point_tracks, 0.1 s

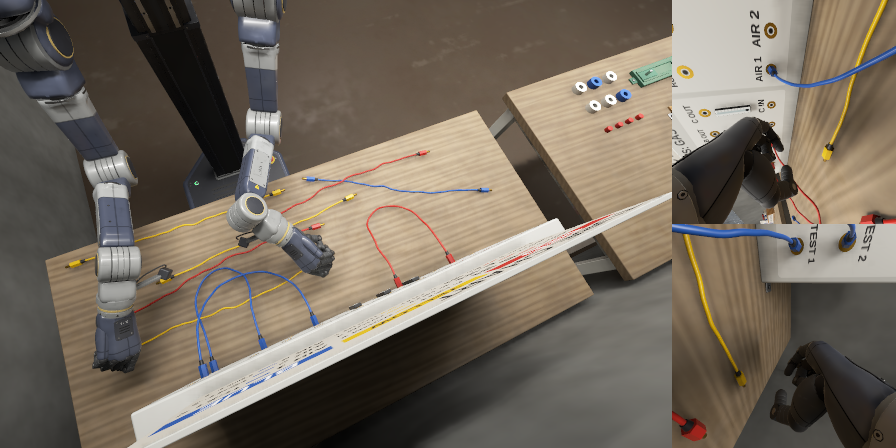R -492 287 688, -69 58 43, 56 81 -20, 12, tips 18 27 106, 17 66 108, 6 43 74, -10 40 66, -21 39 59. L -21 73 800, 65 -6 76, -37 -90 25, 12, tips 17 -28 106, 17 -66 108, 6 -44 74, -10 -41 66, -21 -39 60. Base. Camera 868, 9 -30 -95
0: (132.7, 330.5, 0.636)
1: (107.1, 347.9, 0.691)
2: (113.3, 361.0, 0.685)
3: (0.018, 0.027, 0.106)
4: (0.017, 0.066, 0.108)
5: (0.006, 0.043, 0.074)
6: (-0.010, 0.040, 0.066)
7: (-0.021, 0.039, 0.059)
10: (291.1, 258.5, 0.709)
11: (324.6, 246.1, 0.804)
12: (329.1, 257.7, 0.796)
13: (0.017, -0.028, 0.106)
14: (0.017, -0.066, 0.108)
15: (0.006, -0.044, 0.074)
16: (-0.010, -0.041, 0.066)
17: (-0.021, -0.039, 0.060)
base: (0.000, 0.000, 0.000)

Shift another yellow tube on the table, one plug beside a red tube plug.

0: (135.1, 335.1, 0.658)
1: (109.5, 347.5, 0.715)
2: (114.1, 361.2, 0.708)
3: (0.017, 0.027, 0.107)
6: (-0.010, 0.040, 0.065)
10: (296.0, 262.0, 0.732)
11: (325.9, 246.3, 0.829)
12: (331.6, 257.2, 0.822)
13: (0.018, -0.028, 0.106)
14: (0.017, -0.067, 0.108)
16: (-0.010, -0.040, 0.065)
17: (-0.021, -0.039, 0.059)
